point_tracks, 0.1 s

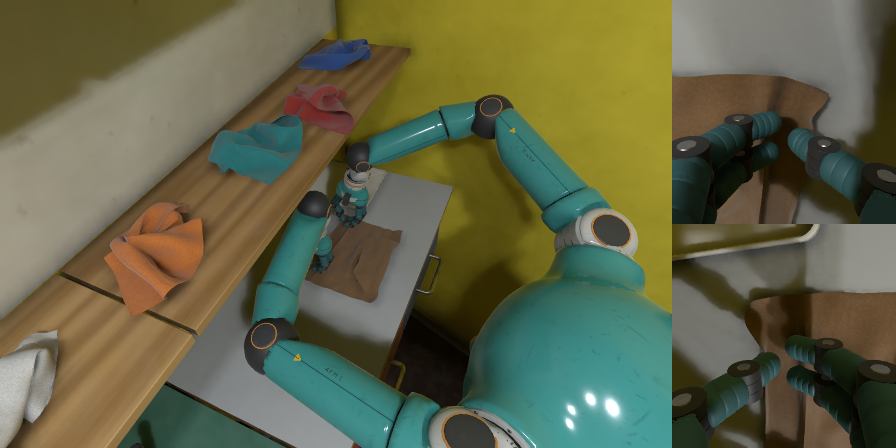R 29 -14 1138, -13 62 77, 87 45 -21, 3, tips 0 -11 145, 12 9 146, -12 9 147. L -58 100 1030, -5 57 82, -89 -40 22, 4, tips 0 11 145, 12 -10 147, -12 -10 147. Base. Camera 1659, -7 -70 -71
0: (352.1, 189.0, 1.045)
1: (341.7, 216.2, 1.140)
2: (348.7, 219.7, 1.136)
3: (0.000, -0.011, 0.145)
4: (0.012, 0.009, 0.146)
5: (-0.012, 0.009, 0.147)
10: (312.7, 236.4, 0.932)
11: (308.2, 259.8, 1.033)
12: (316.5, 263.8, 1.028)
13: (0.000, 0.011, 0.145)
14: (0.012, -0.010, 0.147)
15: (-0.012, -0.010, 0.147)
base: (0.000, 0.000, 0.000)

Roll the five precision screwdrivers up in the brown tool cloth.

0: (348.3, 188.2, 1.050)
1: (335.6, 214.2, 1.148)
2: (351.5, 221.8, 1.135)
3: (0.000, -0.025, 0.145)
4: (0.012, 0.024, 0.146)
5: (-0.012, 0.024, 0.146)
10: (308.1, 234.7, 0.939)
11: (300.4, 257.0, 1.042)
12: (318.3, 265.6, 1.028)
13: (0.000, 0.025, 0.145)
14: (0.012, -0.024, 0.147)
15: (-0.012, -0.025, 0.147)
